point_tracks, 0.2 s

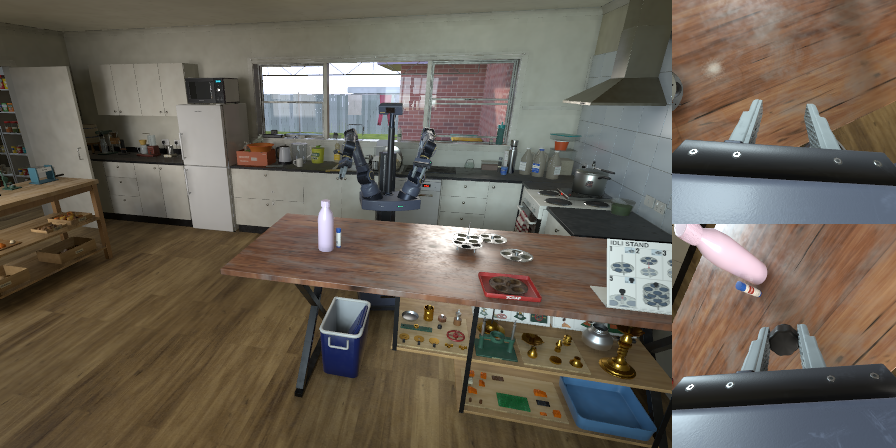R 38 -315 2423, -25 94 -24, -47 10 87, 30. L 530 -313 2402, -40 90 -14, -74 -23 63, 48. Base. Camera 894, 0 -94 -34
0: (345.2, 158.9, 2.452)
1: (342.7, 174.4, 2.401)
2: (339.0, 176.0, 2.445)
10: (423.0, 159.0, 2.418)
11: (411.6, 174.4, 2.423)
12: (420.8, 175.9, 2.380)
base: (0.000, 0.000, 0.000)

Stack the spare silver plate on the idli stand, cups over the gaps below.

0: (345.1, 158.9, 2.453)
1: (341.5, 174.9, 2.415)
2: (340.0, 175.5, 2.432)
10: (422.8, 159.0, 2.419)
11: (411.5, 174.3, 2.423)
12: (420.6, 175.9, 2.380)
base: (0.026, 0.062, -0.021)
